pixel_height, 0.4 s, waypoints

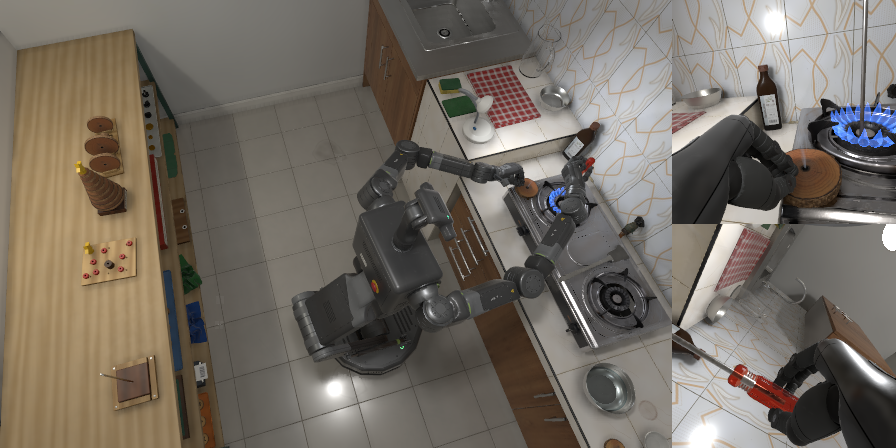R 906 1300 853, 83 4 55, -55 0 83, 17, tips 14 31 124, 23 63 125, 6 63 125, -10 43 56, -22 41 51. L 776 1542 922, 61 76 -21, -69 38 -62, 0, tips 14 -42 123, 22 -51 126, 4 -50 125, -13 -51 122, -28 -53 109. Base. Camera 1642, 1 90 43, 100 -1 0

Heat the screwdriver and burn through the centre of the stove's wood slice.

R585165342500500500485t502525491i499487495m499488495 L519183096500500501500t501497499i500503499
